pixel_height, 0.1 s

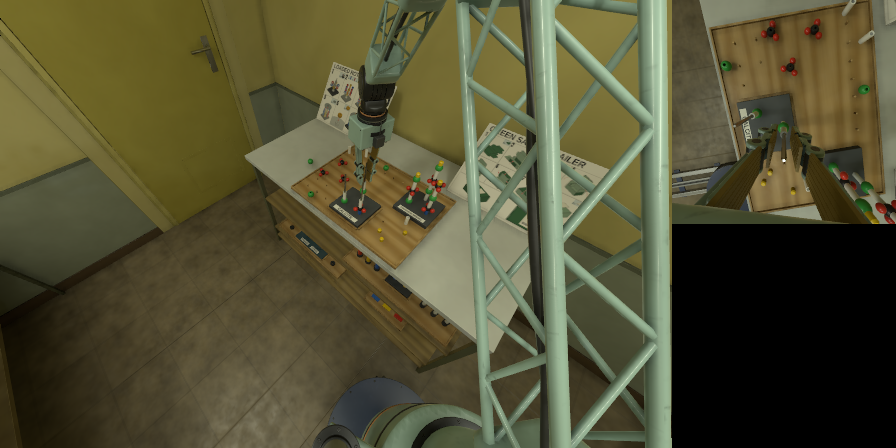R 109 631 698, 0 100 1, 88 -1 47, 26. Base. Camera 784, 0 80 60, 100 0 0

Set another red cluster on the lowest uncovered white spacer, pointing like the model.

R358167169499493500533 B500500500
